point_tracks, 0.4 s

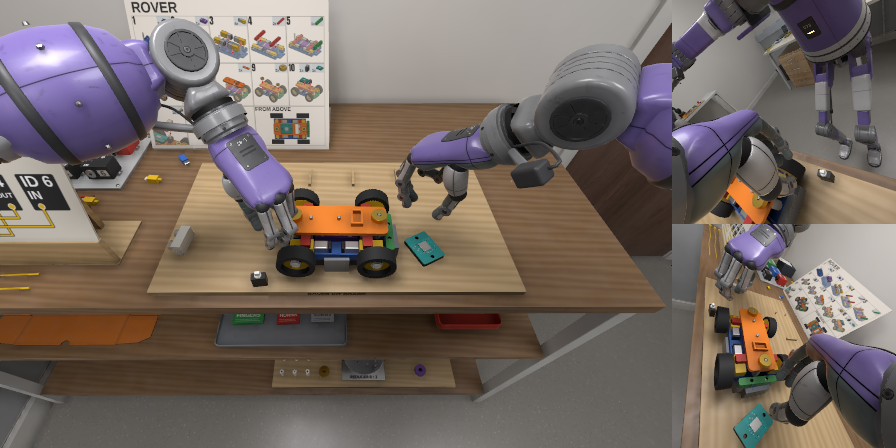R 130 -29 458, 0 64 77, -76 -50 41, 30, tips 15 24 124, 24 69 126, 6 69 126, -10 40 66. L -99 10 437, 2 67 74, -74 -49 46, 23, tips 13 -27 124, 24 -65 125, 5 -65 126, -10 -41 66. Base. Head 0 50. Camera 1255, 0 -64 -77
0: (445.5, 133.1, 0.366)
1: (438.4, 211.5, 0.448)
2: (408.4, 195.4, 0.469)
3: (0.015, 0.024, 0.124)
4: (0.024, 0.069, 0.126)
5: (0.006, 0.069, 0.126)
6: (-0.010, 0.040, 0.066)
10: (244.8, 160.4, 0.348)
11: (255.2, 222.9, 0.447)
12: (274.7, 238.0, 0.427)
13: (0.013, -0.027, 0.124)
14: (0.024, -0.065, 0.125)
15: (0.005, -0.065, 0.126)
16: (-0.010, -0.041, 0.066)
base: (0.000, 0.000, 0.000)
head: (0.001, 0.874)

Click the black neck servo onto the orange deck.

0: (460.3, 140.2, 0.373)
1: (452.3, 213.0, 0.458)
2: (418.6, 203.4, 0.471)
3: (0.014, 0.024, 0.124)
4: (0.023, 0.069, 0.126)
6: (-0.010, 0.041, 0.066)
10: (238.6, 175.8, 0.348)
11: (252.7, 232.5, 0.449)
12: (263.4, 252.6, 0.425)
13: (0.014, -0.028, 0.124)
15: (0.006, -0.065, 0.125)
